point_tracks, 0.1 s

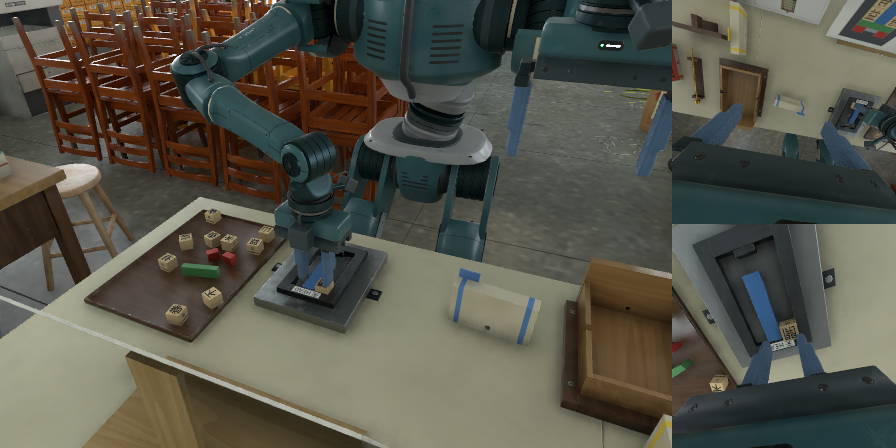R -34 82 744, 2 84 54, 89 24 -40, 35. L 244 -73 458, 2 84 54, -91 -21 36, 110. Base. Camera 538, -2 -84 -54
0: (311.0, 210.5, 0.679)
1: (300.2, 268.3, 0.755)
2: (329.2, 277.7, 0.733)
10: (613.4, 22.8, 0.393)
11: (508.5, 141.1, 0.481)
12: (650.0, 161.3, 0.434)
base: (0.000, 0.000, 0.000)

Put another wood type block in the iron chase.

0: (278.9, 211.2, 0.670)
1: (273.8, 267.6, 0.750)
2: (297.0, 281.4, 0.719)
10: (613.0, 22.8, 0.392)
11: (508.3, 141.2, 0.481)
12: (649.7, 161.3, 0.434)
